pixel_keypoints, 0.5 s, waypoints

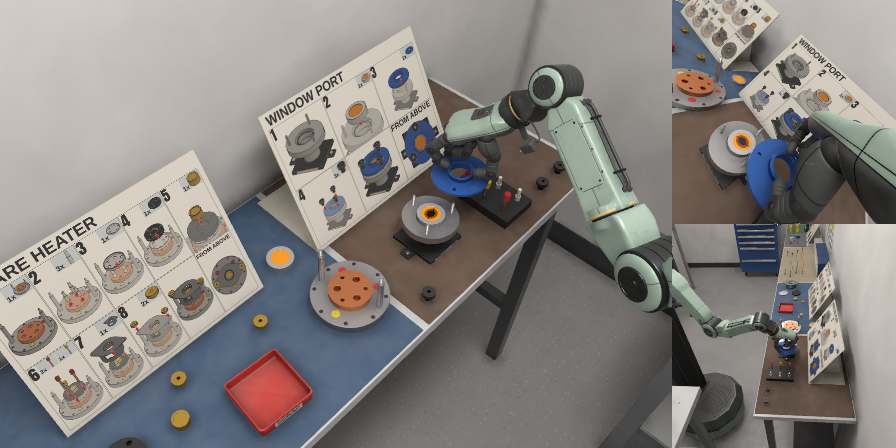R 246 -103 1256, 0 65 76, -92 -29 25, 27, tips 22 24 129, 22 88 131, 8 53 78, -13 51 69. Camera 1899, 0 -65 -76

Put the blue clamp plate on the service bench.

R670306546665380543651372542t501514495i503486494m500501498r500500498
